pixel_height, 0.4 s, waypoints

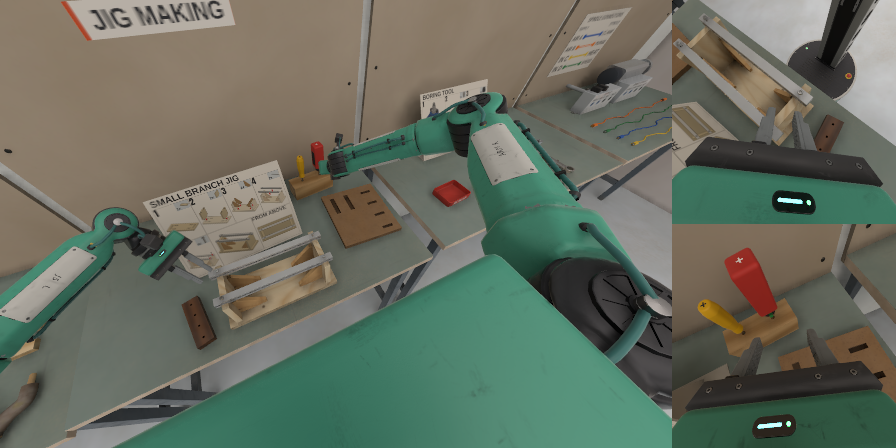R -21 591 737, -17 68 71, 98 5 19, 66. L -351 558 269, 61 78 -16, -50 22 -84, 26. Base. Camera 765, 0 79 61, 100 0 0

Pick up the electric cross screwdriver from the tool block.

R322165161517464503500 L182284137499452474500 B500500500
